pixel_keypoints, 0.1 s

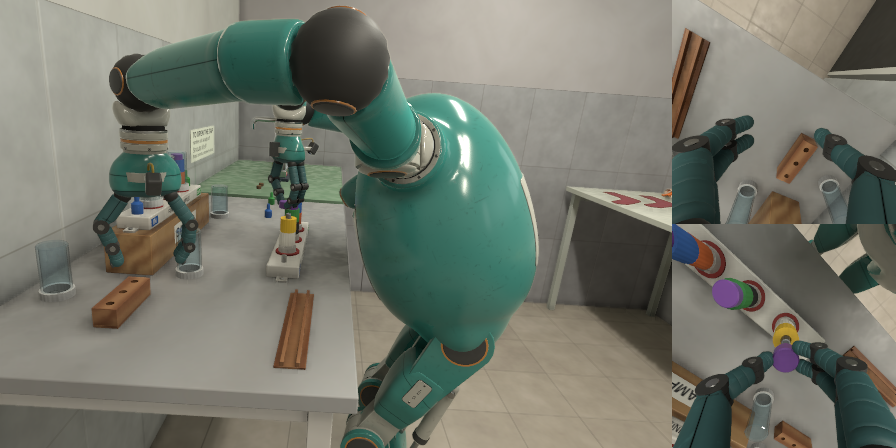R -114 -55 983, -7 96 28, 70 25 -67, 20, tips 0 -19 145, 12 17 147, -12 19 146. L -269 43 619, -7 96 27, -89 6 -45, 66, tips 0 42 146, 12 -41 147, -12 -41 146. Base. Camera 386, 7 -96 -28

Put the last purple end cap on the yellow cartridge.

R451387503447464499454467509t500518493i500485494m500486495 L310420500279547498347539501t500500500i500500500m500499500 B500500500
